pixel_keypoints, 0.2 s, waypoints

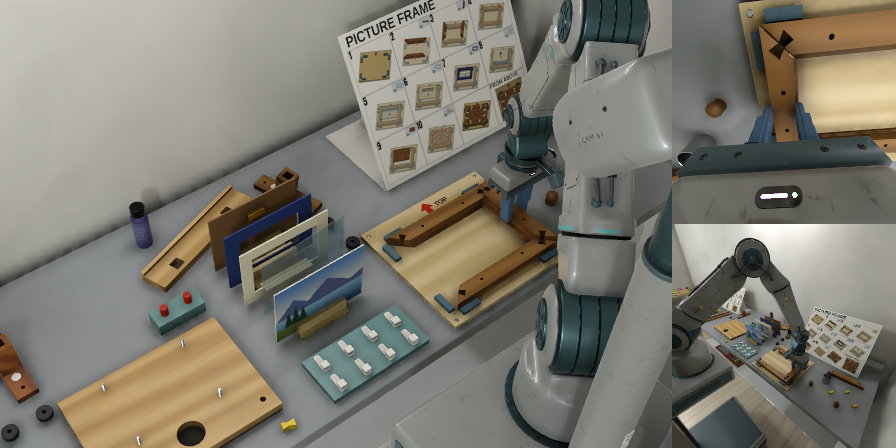R 323 -26 1644, 1 69 72, -80 44 -41, 28. Base. Camera 1224, 0 -68 -73

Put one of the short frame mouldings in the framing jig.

R683411503679479500671486507 B500500500
